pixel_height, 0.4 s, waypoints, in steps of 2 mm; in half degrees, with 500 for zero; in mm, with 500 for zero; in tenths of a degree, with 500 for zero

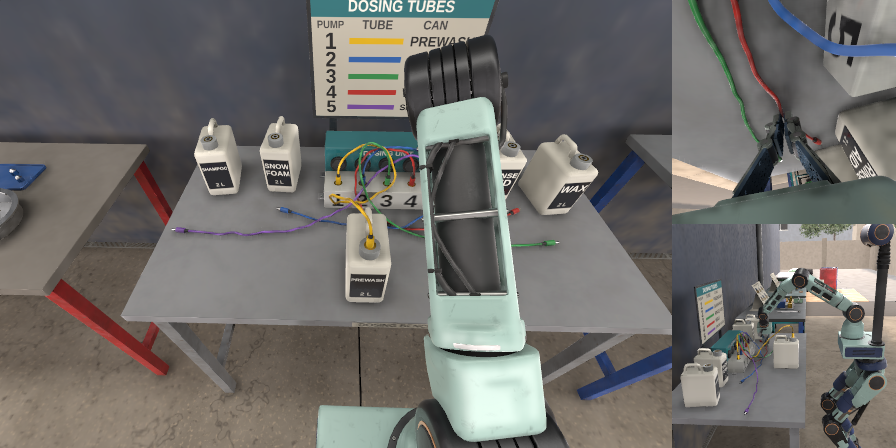R 381 635 572, 47 88 2, -1 -2 100, 4. Base. Camera 1450, 0 75 66, 100 0 0

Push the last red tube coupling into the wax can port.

R475225403499507500525
